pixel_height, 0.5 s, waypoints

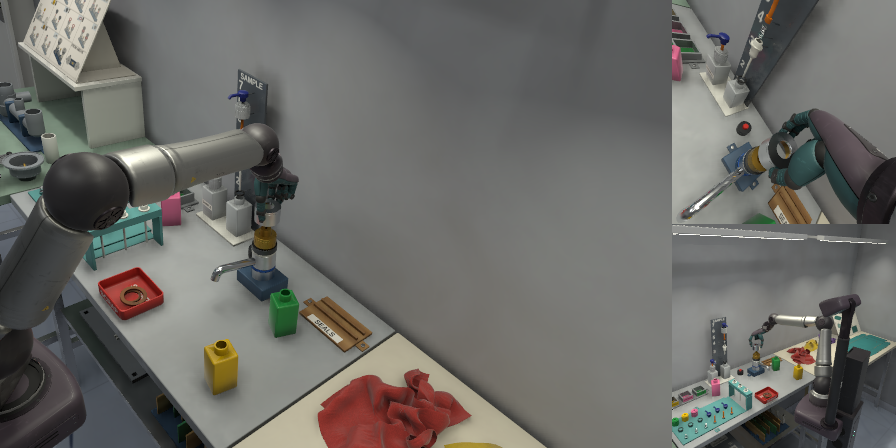R -66 639 989, -1 100 0, 31 0 95, 51, tips 14 14 124, 24 80 125, 6 80 125, -10 43 56, -22 42 51. Base. Camera 857, 7 55 83, 99 -13 0

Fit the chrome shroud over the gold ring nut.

R266219187500500500485t501515498i499491499m500492498r500500500l500500500
